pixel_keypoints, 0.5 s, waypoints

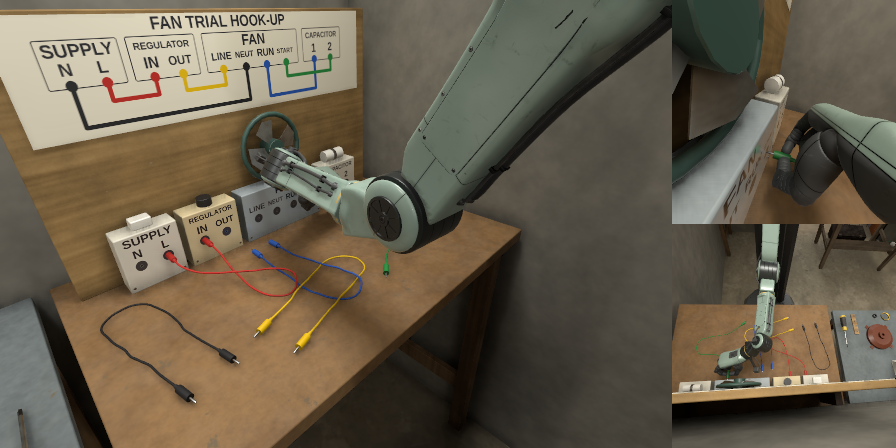R -49 -56 974, -10 55 83, 76 -50 42, 0, tips 22 43 129, 25 67 131, 8 54 75, -14 51 67. Base. Camera 465, -4 -88 -48

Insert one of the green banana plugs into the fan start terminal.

R484423501t501509495i502492495m500500500r500500500 B500500500
